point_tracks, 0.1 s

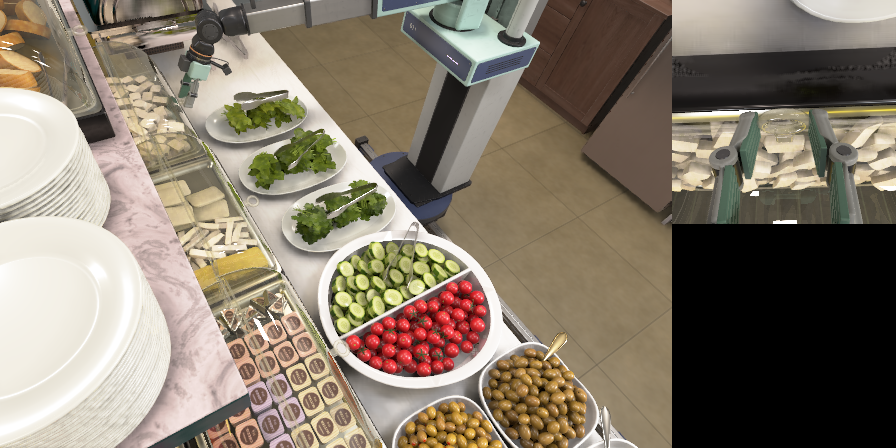R -453 -380 1300, -46 70 54, 51 71 -48, 38. Base. Camera 1717, 10 -60 -79
0: (196.5, 61.4, 1.235)
1: (181.8, 91.9, 1.314)
2: (188.4, 102.8, 1.286)
base: (0.000, 0.000, 0.000)

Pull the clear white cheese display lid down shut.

0: (195.7, 63.4, 1.239)
1: (182.4, 94.4, 1.318)
2: (188.0, 103.9, 1.294)
